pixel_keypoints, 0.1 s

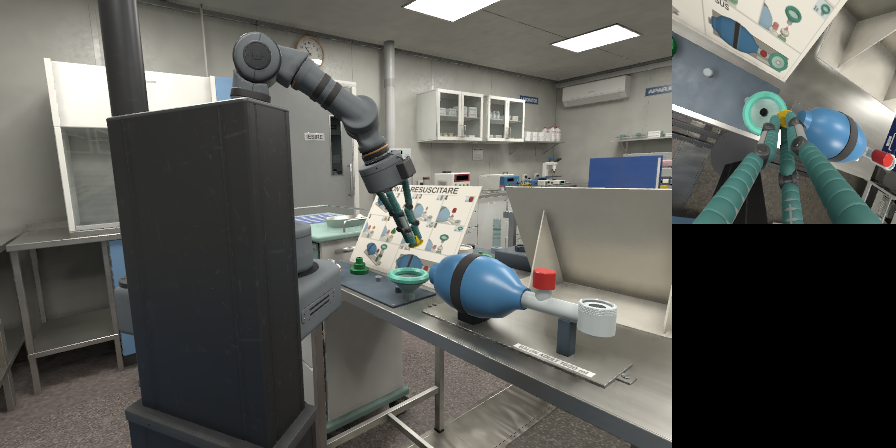R 178 31 837, 43 87 24, 87 -46 14, 12. Base. Camera 1199, -4 -99 -15

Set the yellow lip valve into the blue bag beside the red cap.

R572442451589518443598510442 B500500500
